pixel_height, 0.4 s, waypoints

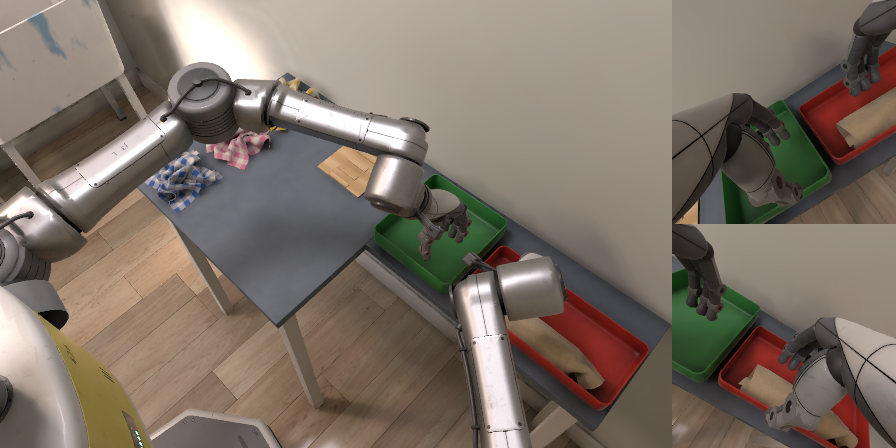R 241 840 407, -17 98 3, 69 10 72, 60, tips 12 13 134, 25 89 135, 6 89 135, -11 89 131. L 140 841 513, 2 98 -18, -76 -10 -64, 59, tips 13 -14 134, 25 -89 135, 7 -89 135, -11 -90 131. Base. Camera 968, -6 83 56, 100 7 0

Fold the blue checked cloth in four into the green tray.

R507293128500500500501t500500500i500500500m500499500r500500500 L442244128t499500500i500500500m500500500r500500500 B478607528
